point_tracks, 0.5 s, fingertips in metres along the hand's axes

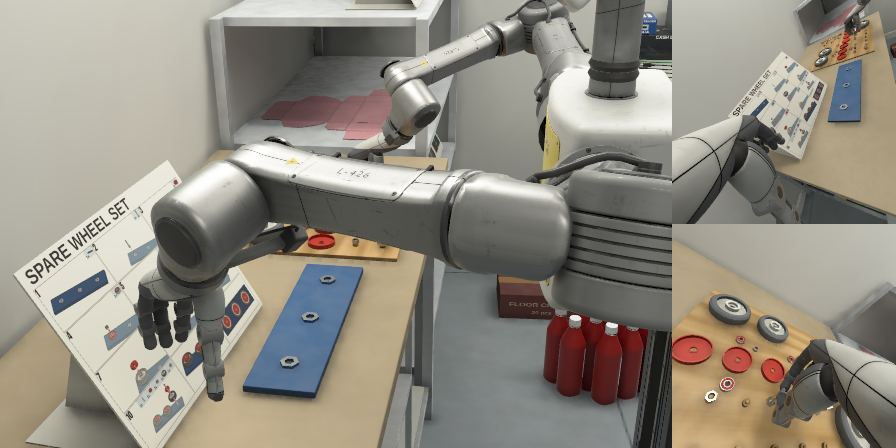R 67 -64 1718, 3 91 41, -82 -21 53, 0, tips 18 42 122, 19 61 124, 7 48 69, -11 45 61. L -149 143 861, 3 91 41, 55 32 -77, 104, tips 9 10 133, 25 -112 135, 6 -113 135, -11 -113 131. Base. Camera 708, -4 -91 -41
0: (365.8, 139.2, 1.670)
1: (370.4, 193.9, 1.713)
2: (362.6, 192.0, 1.724)
3 thumb: (0.018, 0.042, 0.122)
4 index: (0.019, 0.061, 0.124)
5 middle: (0.007, 0.048, 0.069)
6 ring: (-0.011, 0.045, 0.061)
10: (183.1, 256.8, 0.812)
11: (221.3, 385.0, 0.814)
12: (172.5, 332.4, 0.909)
13 thumb: (0.009, 0.010, 0.133)
14 index: (0.025, -0.112, 0.135)
15 middle: (0.006, -0.113, 0.135)
16 ring: (-0.011, -0.113, 0.131)
base: (0.000, 0.000, 0.000)

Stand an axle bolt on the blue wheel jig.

0: (355.2, 153.3, 1.577)
1: (360.2, 210.6, 1.621)
2: (351.9, 208.5, 1.631)
3 thumb: (0.018, 0.048, 0.120)
4 index: (0.020, 0.055, 0.121)
6 ring: (-0.012, 0.046, 0.060)
10: (182.8, 257.0, 0.812)
11: (221.1, 385.1, 0.814)
12: (172.3, 332.5, 0.909)
